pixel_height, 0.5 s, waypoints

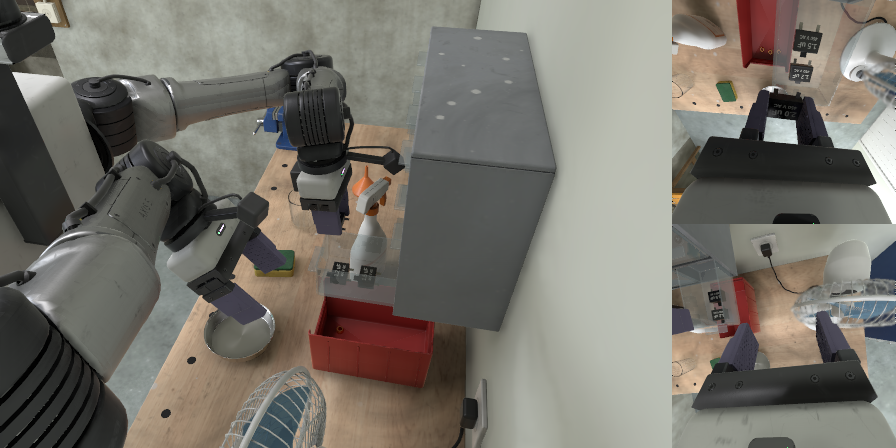R -94 453 397, 63 76 -14, -20 -1 -98, 72. L -6 505 581, 13 99 -3, -26 1 -97, 36. Camera 908, 0 67 75, 100 0 0

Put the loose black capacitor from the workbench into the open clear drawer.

R258284455500500500500 L334229402499492500489
